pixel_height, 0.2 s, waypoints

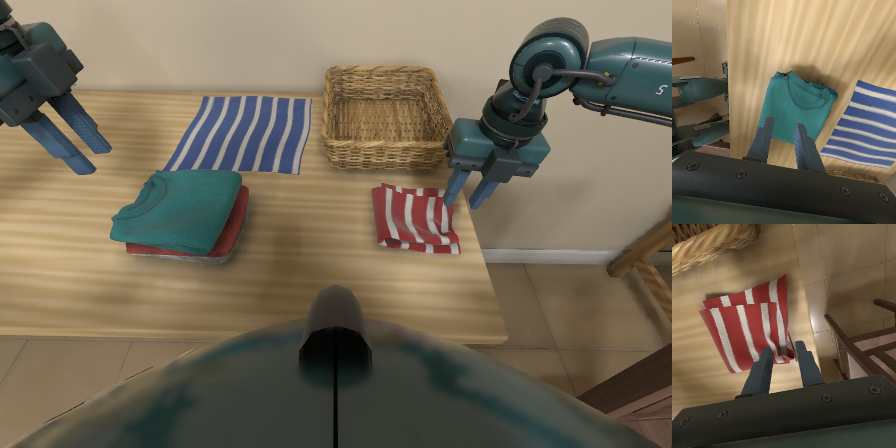R 194 355 328, -10 99 0, 99 10 -6, 31. L -293 244 297, 14 99 -1, 4 1 100, 28. Base. Head 0 52. Camera 425, 0 79 62, 100 0 0

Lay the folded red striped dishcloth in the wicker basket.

R443194072500500495501 L088153182 B500500500 E501500
